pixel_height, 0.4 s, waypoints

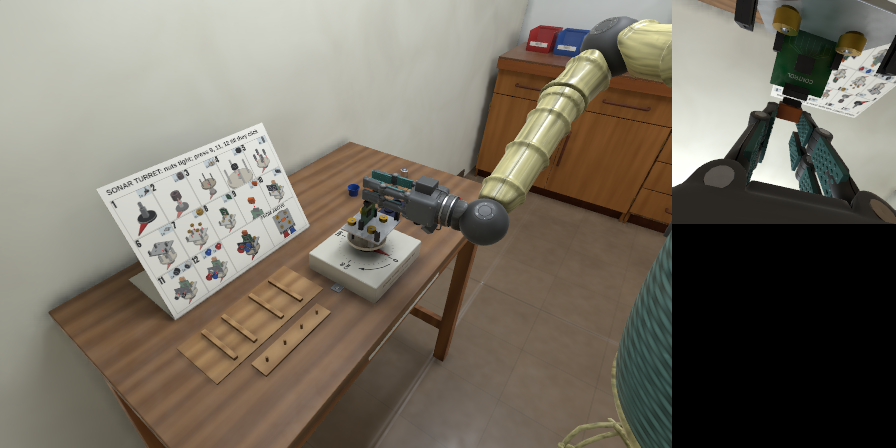R 83 425 713, -83 0 56, -56 -1 -83, 27. Base. Camera 648, 0 59 81, 100 0 0

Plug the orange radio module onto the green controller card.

R374186219500500500473 B500500500
